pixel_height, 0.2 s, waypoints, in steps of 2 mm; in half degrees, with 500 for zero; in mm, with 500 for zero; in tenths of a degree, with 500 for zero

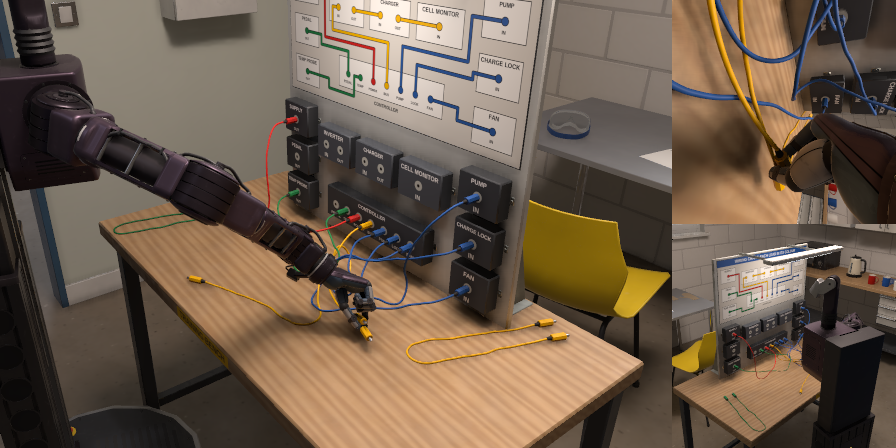R 51 731 1029, 26 76 -59, 91 0 41, 0, tips 13 31 104, 14 44 105, 6 37 59, -8 34 53, -18 33 48. Base. Camera 1568, 0 45 89, 100 0 0

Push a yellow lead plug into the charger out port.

R361321419t503524489i505476487m500500498r500500498l501500499 B500500500
